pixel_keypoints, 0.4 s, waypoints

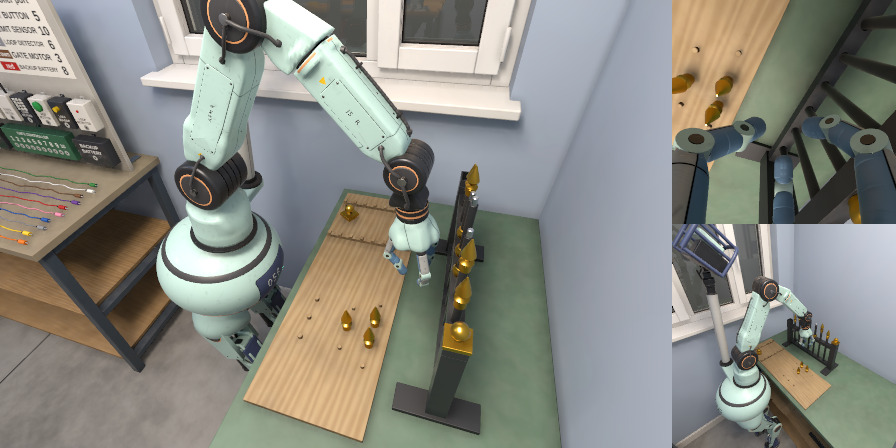R 168 97 769, 18 77 61, 93 8 -37, 38, tips 0 -27 147, 23 14 147, -24 13 147. Base. Camera 787, -5 -74 -67

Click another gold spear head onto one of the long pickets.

R540558560524607558553615567t500500500i501500500m500500499 B500500500
